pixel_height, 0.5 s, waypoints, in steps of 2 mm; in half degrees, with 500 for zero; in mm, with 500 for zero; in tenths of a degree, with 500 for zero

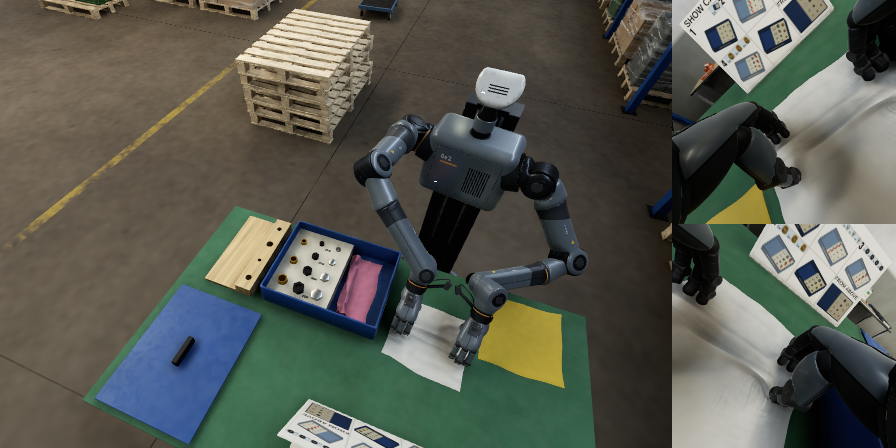R 269 1124 538, -1 100 0, -46 -1 -89, 34, tips 17 21 123, 26 72 125, 6 72 125, -15 72 121. L 423 1124 458, 0 100 0, 47 0 88, 50, tips 17 -13 124, 27 -80 125, 6 -80 125, -16 -80 121. Base. Camera 1985, 2 76 65, 100 -3 0

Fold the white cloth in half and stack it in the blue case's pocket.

R406323431500500500499t500501500i500499500m500500500r500500500 L456347431500500500499t500500500i500500500m500500500r500500500 B500500500
